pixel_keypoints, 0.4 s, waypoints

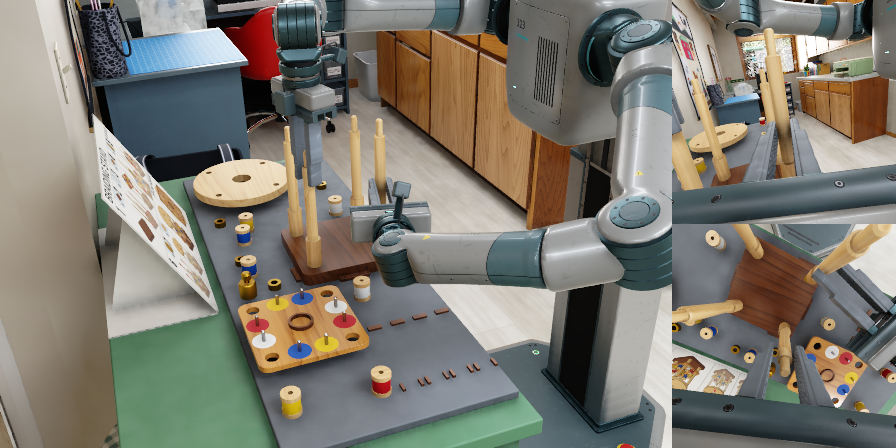R -49 -86 1260, 5 88 48, 57 37 -73, 31. L 81 -68 1308, -6 -46 88, 100 -7 3, 19. Base. Camera 749, -5 -88 -48

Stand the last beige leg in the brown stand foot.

R467328500468424490475428510 L550503511548456509538457510 B500500500
